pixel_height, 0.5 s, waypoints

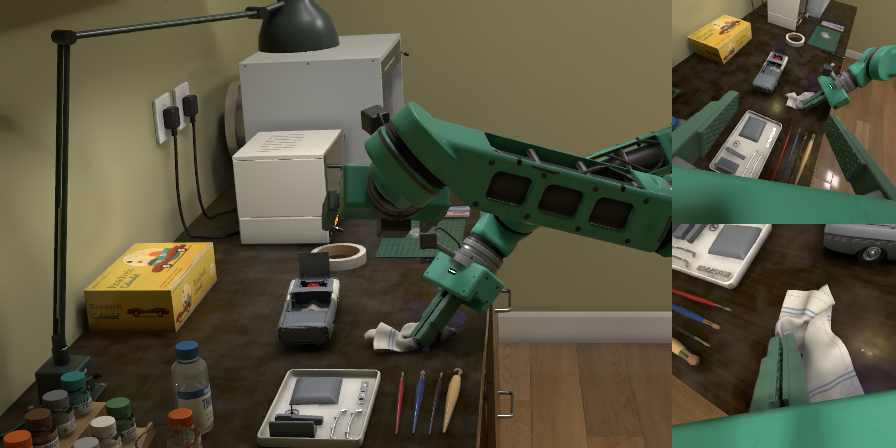R 73 599 1365, -64 69 -32, -45 0 89, 2. L 24 354 1171, -15 51 85, 99 12 10, 104. Base. Camera 606, -2 29 96, 100 7 0

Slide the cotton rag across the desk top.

R414351007499494500503 L376219252 B500500500
